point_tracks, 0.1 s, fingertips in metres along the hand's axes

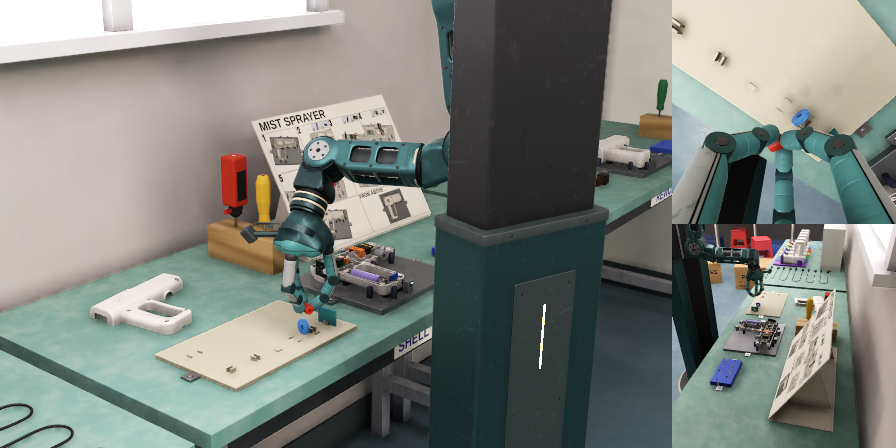R -53 131 1554, 0 95 30, 51 -26 82, 7, tips 0 -15 152, 5 3 147, -14 8 152. Base. Camera 674, 0 -95 -30
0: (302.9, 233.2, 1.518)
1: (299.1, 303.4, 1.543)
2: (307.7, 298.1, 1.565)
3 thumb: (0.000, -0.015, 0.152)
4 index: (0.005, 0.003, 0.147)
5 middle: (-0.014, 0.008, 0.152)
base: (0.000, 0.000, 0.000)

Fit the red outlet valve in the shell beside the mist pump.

0: (316.4, 217.3, 1.572)
1: (312.8, 284.4, 1.601)
2: (320.3, 281.3, 1.616)
3 thumb: (0.000, -0.006, 0.148)
4 index: (0.004, 0.003, 0.147)
5 middle: (-0.004, 0.003, 0.146)
